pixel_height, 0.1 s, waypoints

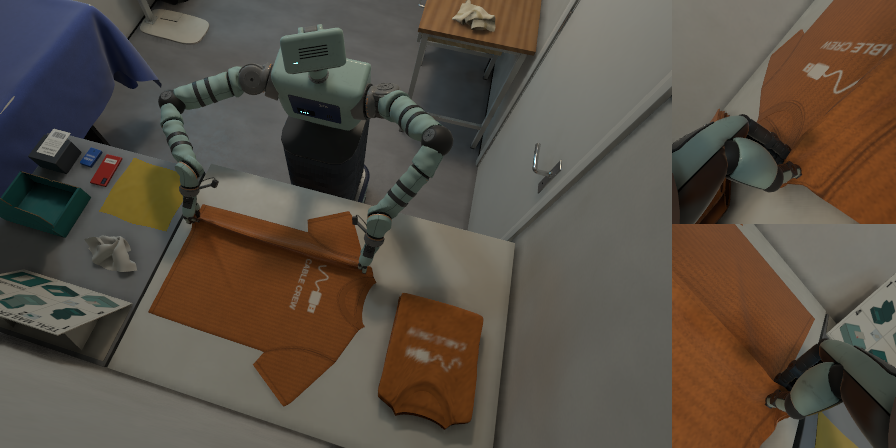R -491 1274 604, 0 100 -2, -28 -2 -96, 0, tips 13 29 105, 18 41 105, 3 40 104. L 103 1273 432, -1 100 -2, 28 2 96, 0, tips 15 -34 104, 18 -47 106, 4 -45 105. Base. Camera 1315, 1 91 42, 100 -1 0

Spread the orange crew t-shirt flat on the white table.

R192217069501499500500t507542473i496472482m501488492 L362264070502500499500t504463475i497529483m501515491 B500500500
